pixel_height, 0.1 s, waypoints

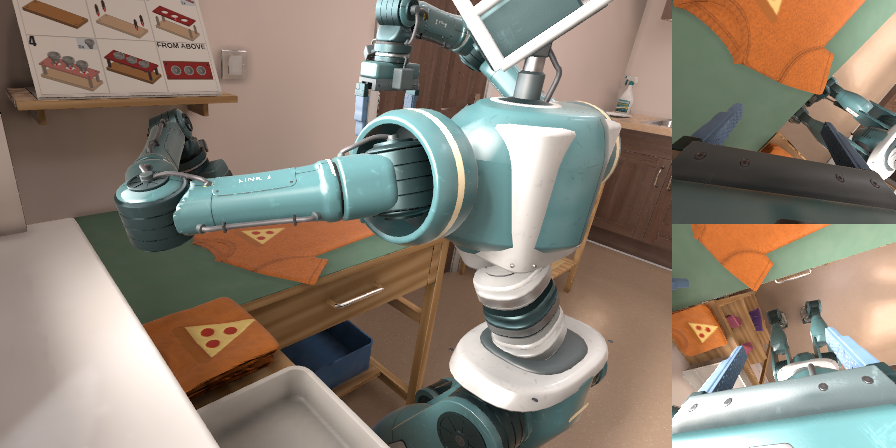R 105 156 857, 0 100 0, 80 0 60, 110. L -209 361 838, 39 90 19, 91 -34 -24, 110. Base. Camera 516, 3 39 92, 100 -7 0

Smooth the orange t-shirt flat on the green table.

R383127360 L232213150500524515500 B500500500
